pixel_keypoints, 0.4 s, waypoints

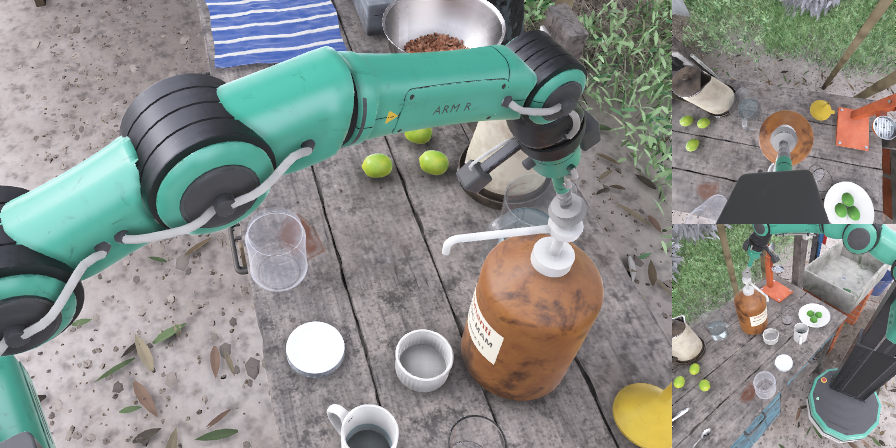R 282 -17 862, 37 42 83, 45 70 -55, 40. Camera 1039, 0 -62 -79

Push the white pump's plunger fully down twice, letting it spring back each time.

R721425532
